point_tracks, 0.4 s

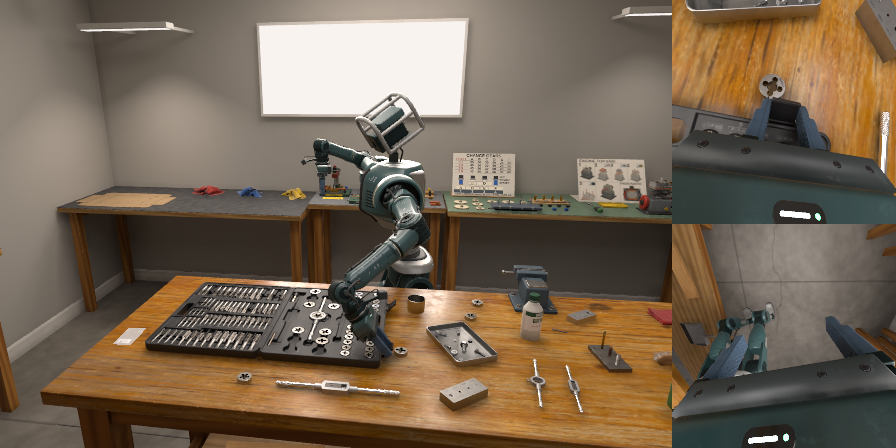R -67 -166 2314, 1 96 29, -7 -28 96, 110. L 144 347 1351, 63 77 14, -15 29 -95, 36. Base. Camera 756, -1 -96 -29
0: (320.7, 163.5, 2.280)
1: (321.8, 191.4, 2.252)
2: (320.5, 185.6, 2.376)
10: (360.0, 315.4, 1.334)
11: (386.1, 352.6, 1.325)
12: (386.9, 342.0, 1.377)
base: (0.000, 0.000, 0.000)

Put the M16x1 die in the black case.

0: (320.7, 163.6, 2.280)
1: (321.7, 191.4, 2.252)
2: (320.5, 185.6, 2.376)
10: (359.6, 315.7, 1.336)
11: (385.7, 354.3, 1.318)
12: (386.9, 340.6, 1.386)
